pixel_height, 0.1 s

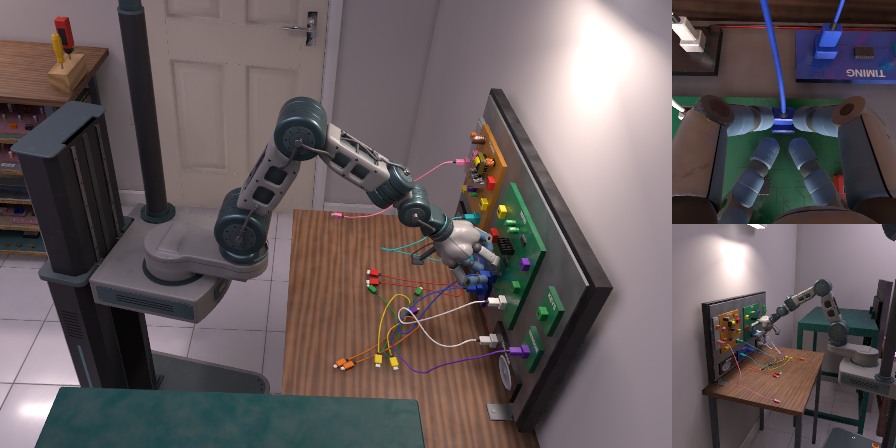R 426 858 951, 77 64 2, 43 -54 73, 27, tips 0 -25 156, 24 0 157, 0 20 157, -20 0 157. Base. Camera 1068, 6 62 78, 100 -9 0

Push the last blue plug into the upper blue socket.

R477265215500500500510t500494500i507500500m500509500r491500500
